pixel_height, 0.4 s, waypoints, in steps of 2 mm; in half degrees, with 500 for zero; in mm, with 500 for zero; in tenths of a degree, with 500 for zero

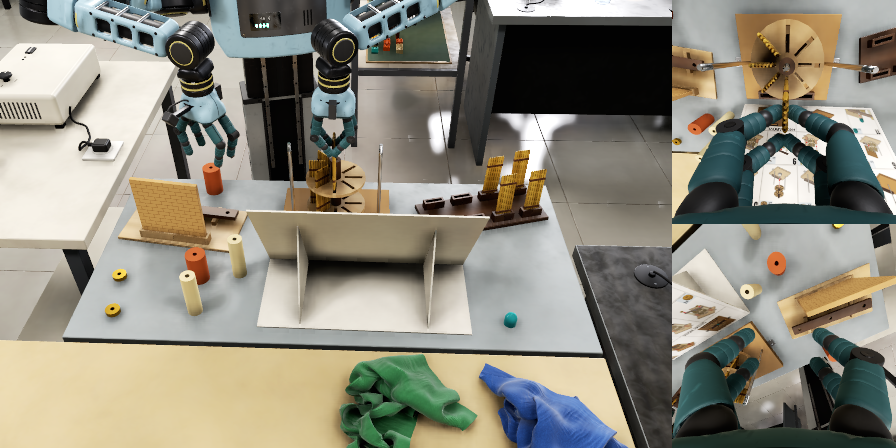R -260 692 1026, 0 100 0, -84 0 54, 59, tips 19 -38 131, 19 38 131, -19 38 131, -19 -38 131. L -15 701 1049, -3 100 1, 100 3 -4, 0, tips 19 9 130, 19 -7 130, -19 -5 130, -19 5 130. Base. Camera 1754, -1 65 76, 100 1 0

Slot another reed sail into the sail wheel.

R208149531500500500501t500499500i500500500m500500500r500500500 L332155514500500500500t500480490i500530479m500530479r500470479 B500500500
